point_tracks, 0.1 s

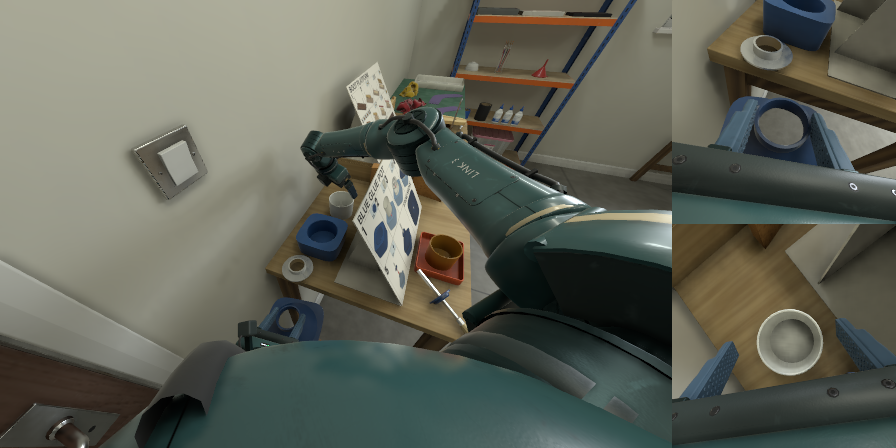R 19 -126 765, 35 37 86, 69 52 -51, 108. L -113 221 531, 22 -29 93, 97 17 -18, 57. Base. Head -27 46. Camera 1427, 0 -70 -72
0: (327.1, 165.3, 0.662)
1: (328.1, 178.2, 0.797)
2: (354.2, 194.7, 0.732)
10: (260.1, 359.7, 0.419)
11: (302.5, 320.1, 0.524)
12: (272.1, 312.2, 0.537)
base: (0.000, 0.000, 0.000)
head: (-0.471, 0.802)

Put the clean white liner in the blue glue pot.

0: (327.5, 170.6, 0.673)
1: (328.6, 182.6, 0.808)
2: (353.8, 198.8, 0.745)
10: (259.9, 359.8, 0.419)
11: (300.4, 319.6, 0.524)
12: (273.9, 312.7, 0.536)
head: (-0.469, 0.801)
